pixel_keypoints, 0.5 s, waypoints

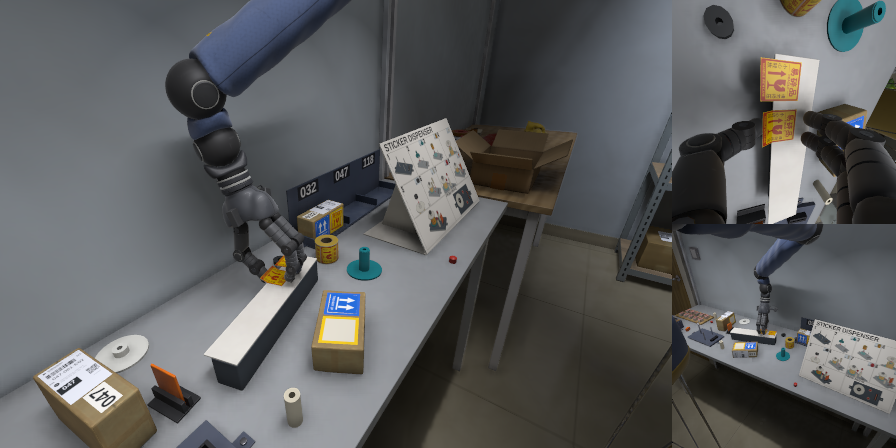R -119 93 668, 35 89 31, 87 -19 -45, 48, tips 0 -36 177, 15 34 178, -15 35 178. Base. Camera 458, -3 -89 -45

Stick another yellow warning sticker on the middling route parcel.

R412486500429567495448563506t500509500i500491500m500491500 B500500500
